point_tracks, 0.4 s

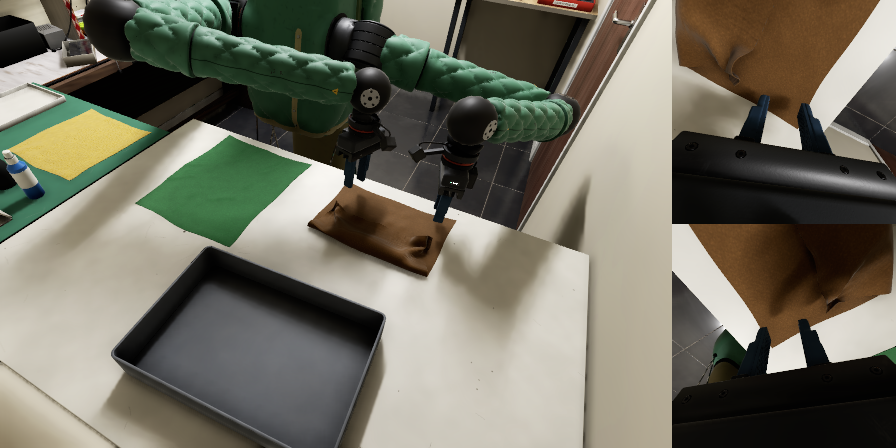R 45 -107 877, -10 77 63, -68 41 -61, 36. L 226 -29 814, -11 77 63, 23 -60 76, 36. Base. Camera 1404, 4 -69 -72
0: (361.7, 130.6, 0.801)
1: (361.5, 173.8, 0.894)
2: (346.3, 181.7, 0.860)
10: (455.5, 162.0, 0.737)
11: (438.6, 202.5, 0.835)
12: (438.1, 217.2, 0.792)
base: (0.000, 0.000, 0.000)

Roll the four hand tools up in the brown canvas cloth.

0: (363.8, 130.7, 0.805)
1: (364.0, 168.1, 0.909)
2: (353.8, 180.6, 0.875)
10: (453.9, 160.4, 0.743)
11: (443.1, 196.9, 0.847)
12: (435.5, 211.7, 0.812)
